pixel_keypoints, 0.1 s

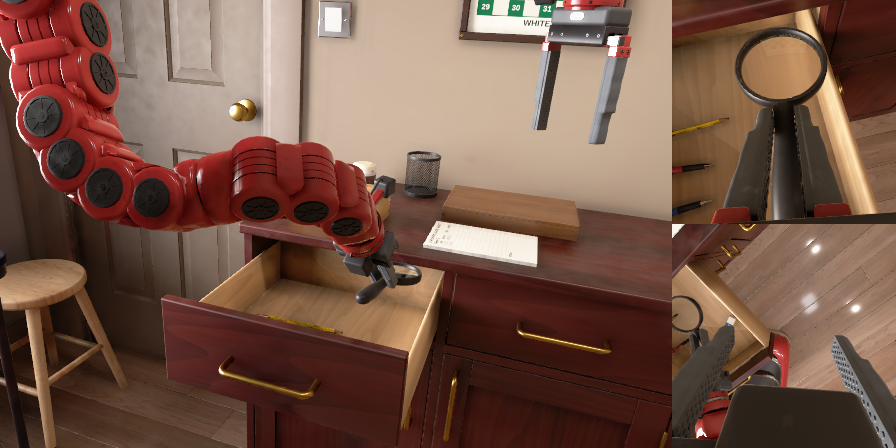R 289 -121 661, -5 94 35, 42 34 -84, 80. L 76 88 850, 29 50 82, 88 20 -43, 16. Camera 542, 5 -94 -35

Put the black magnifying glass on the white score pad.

R749201501699344500762365500 L544481507573539505562534499
